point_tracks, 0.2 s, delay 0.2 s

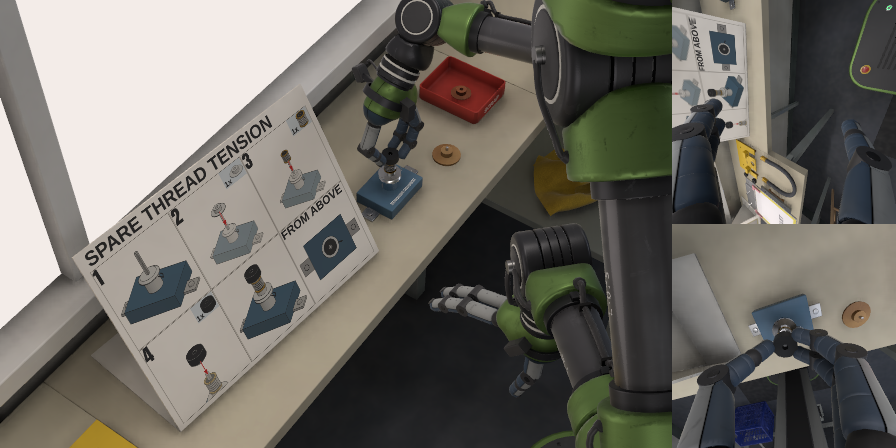R 84 -112 1730, 3 65 76, 75 -52 41, 19, tips 0 -19 144, 12 17 146, -12 17 146. L 183 149 1390, -41 25 88, 63 77 8, 126, tips 0 75 145, 12 -74 147, -12 -74 147. Base. Camera 1349, -2 -65 -76
0: (389.3, 94.7, 1.639)
1: (379.6, 157.3, 1.722)
2: (397.7, 145.1, 1.738)
3: (0.000, -0.019, 0.144)
4: (0.012, 0.017, 0.146)
5: (-0.012, 0.017, 0.146)
10: (535.6, 326.4, 1.284)
11: (517.1, 386.7, 1.395)
12: (444.3, 297.9, 1.384)
13: (0.000, 0.075, 0.145)
14: (0.012, -0.074, 0.147)
15: (-0.012, -0.074, 0.147)
base: (0.000, 0.000, 0.000)

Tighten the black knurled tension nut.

0: (389.4, 94.3, 1.639)
1: (376.7, 158.9, 1.720)
2: (400.6, 142.9, 1.741)
3: (0.000, -0.026, 0.145)
4: (0.012, 0.025, 0.146)
5: (-0.012, 0.025, 0.146)
10: (535.7, 326.7, 1.284)
11: (517.0, 386.9, 1.395)
12: (444.4, 298.0, 1.384)
